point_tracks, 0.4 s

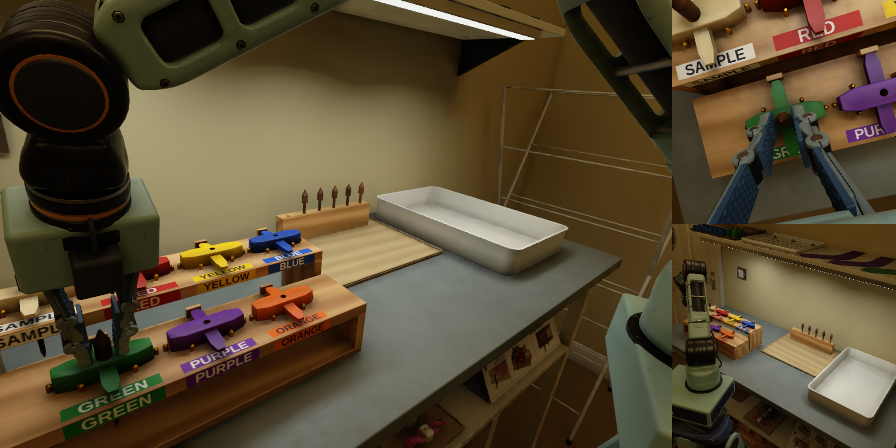R -245 121 388, -29 76 58, 78 -16 60, 21. Base. Camera 409, 7 -93 -36
0: (90.2, 258.1, 0.318)
1: (77.1, 346.2, 0.375)
2: (123.2, 332.5, 0.400)
base: (0.000, 0.000, 0.000)

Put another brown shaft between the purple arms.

0: (87.5, 243.2, 0.313)
1: (70.8, 335.9, 0.368)
2: (124.8, 320.7, 0.397)
